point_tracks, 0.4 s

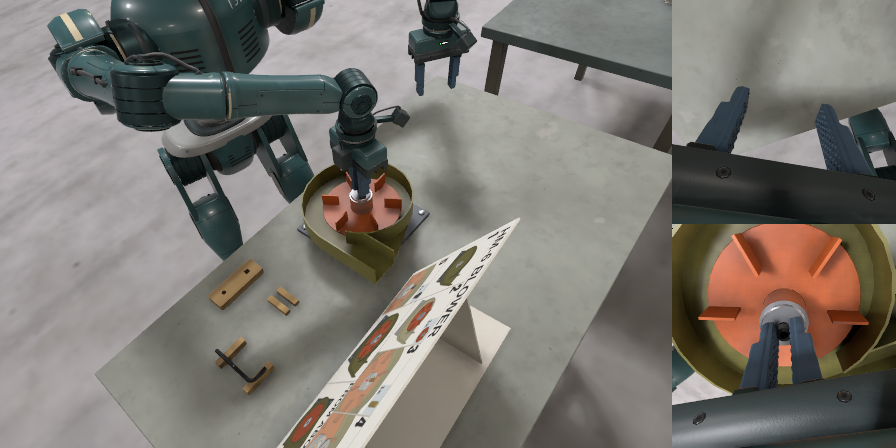R 47 -73 865, 9 64 77, 58 59 -56, 12. L 213 -296 956, 11 64 76, -97 24 -6, 60. Base. Camera 728, -10 -64 -76
0: (356.0, 136.6, 0.774)
1: (354.5, 180.9, 0.874)
2: (364.7, 189.9, 0.857)
10: (438.6, 29.5, 0.865)
11: (417.0, 88.1, 0.953)
12: (452.7, 79.9, 0.958)
base: (0.000, 0.000, 0.000)

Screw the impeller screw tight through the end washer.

0: (356.2, 137.0, 0.774)
1: (352.2, 179.4, 0.879)
2: (367.6, 192.3, 0.853)
10: (438.9, 29.4, 0.864)
11: (417.3, 88.1, 0.953)
12: (453.0, 79.9, 0.958)
